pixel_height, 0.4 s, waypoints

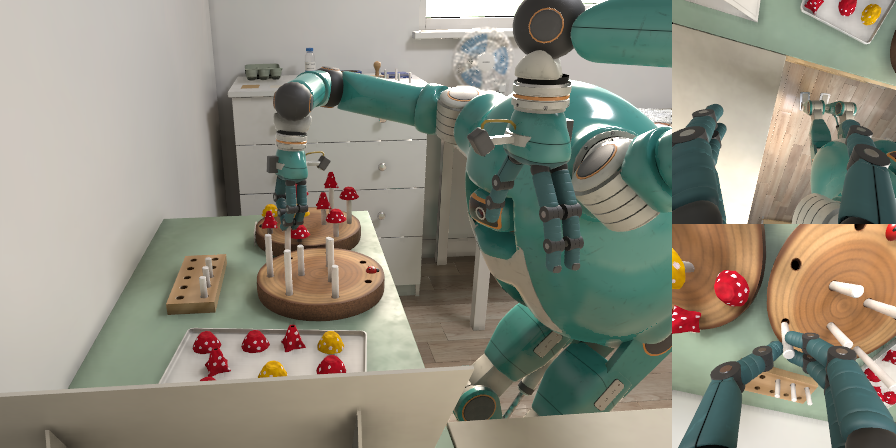R -103 415 1063, -9 99 -6, 49 -1 -87, 1, tips 0 -9 145, 12 9 146, -12 10 146. L 221 265 631, 0 100 0, -27 0 96, 126, tips 0 75 145, 12 -74 147, -12 -74 147. Base. Camera 528, -1 37 93, 100 1 0

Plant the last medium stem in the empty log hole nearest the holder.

R288224104499500499499t500502499i500499499m500498500 B500500500
